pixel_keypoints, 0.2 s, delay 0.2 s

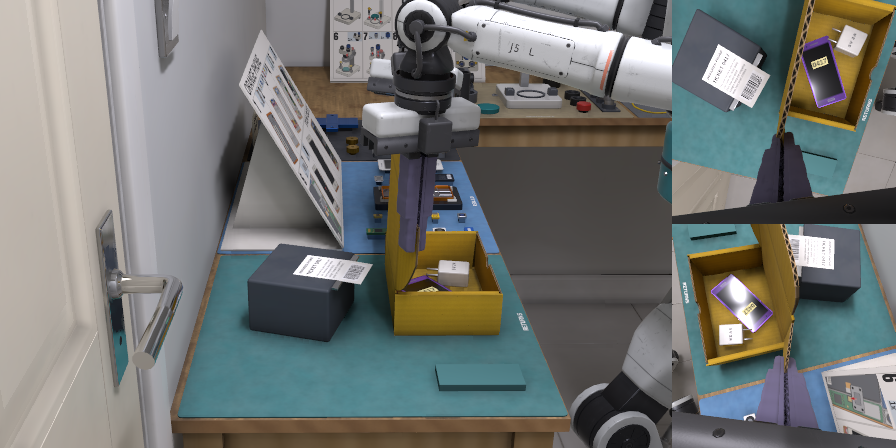R 93 -68 1284, -16 99 7, -93 -17 32, 2. L 91 18 1050, -4 92 39, 93 -12 36, 2. Base. Camera 1355, 0 -92 -39

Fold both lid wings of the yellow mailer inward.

R597315491578436494568432496 L597378505590517507580522504 B500500500
